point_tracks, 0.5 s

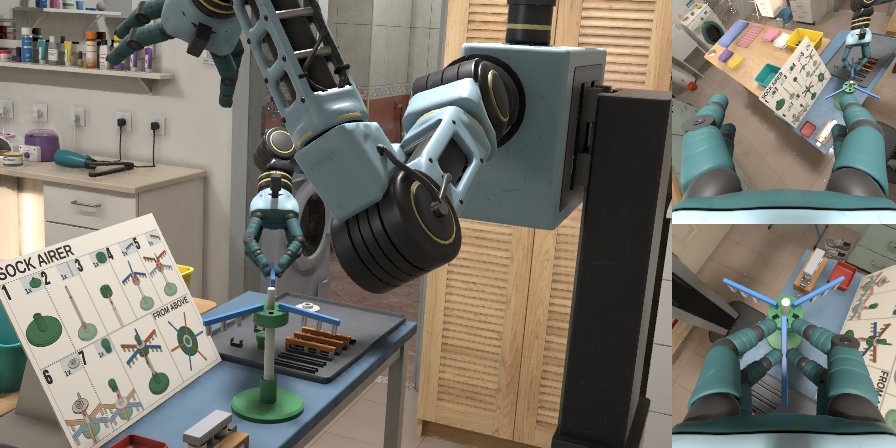R -103 68 1413, 1 89 -45, -99 -3 -10, 14, tips 19 -15 131, 19 15 131, -19 9 129, -19 -9 129. L -182 -182 980, -45 37 81, 89 31 35, 112, tips 19 66 131, 19 -66 131, -19 -66 131, -19 66 131. Base. Camera 614, 5 -97 -22
0: (273.6, 200.4, 1.467)
1: (282.5, 264.8, 1.415)
2: (261.9, 264.2, 1.411)
3: (0.019, -0.015, 0.131)
4: (0.019, 0.015, 0.131)
5: (-0.019, 0.009, 0.129)
6: (-0.019, -0.009, 0.129)
10: (209.6, 2.8, 0.882)
11: (228.8, 84.7, 1.003)
12: (119.0, 41.7, 0.957)
13: (0.019, 0.066, 0.131)
14: (0.019, -0.066, 0.131)
15: (-0.019, -0.066, 0.131)
16: (-0.019, 0.066, 0.131)
base: (0.000, 0.000, 0.000)

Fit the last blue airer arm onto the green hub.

0: (271.2, 209.2, 1.464)
1: (280.0, 274.0, 1.411)
2: (259.5, 273.4, 1.407)
5: (-0.019, -0.002, 0.123)
6: (-0.019, 0.003, 0.123)
10: (209.4, 2.9, 0.882)
11: (228.7, 84.7, 1.002)
12: (118.8, 41.8, 0.957)
